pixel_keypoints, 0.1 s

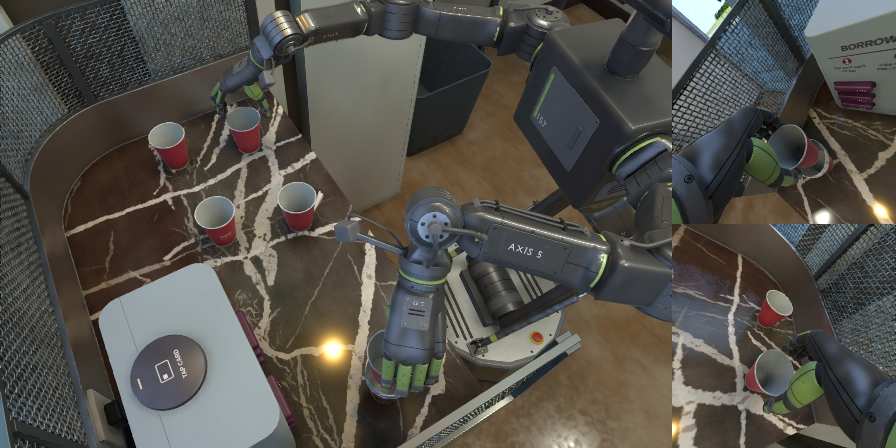R -207 -250 1082, 1 54 84, -100 -3 3, 85, tips 15 -4 124, 21 96 126, 4 97 125, -12 97 122, -28 97 106. L 84 184 684, 1 55 83, 17 -82 54, 65, tips 15 -8 124, 21 -88 125, 4 -88 125, -12 -82 122, -28 -84 109. Base. Camera 1822, -1 -55 -84

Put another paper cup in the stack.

R399277513427342512389340511t500511500i500490500m500489500r500489500l501493503 L563656552558662541553741547t500498500i500501500m500500500r500500500
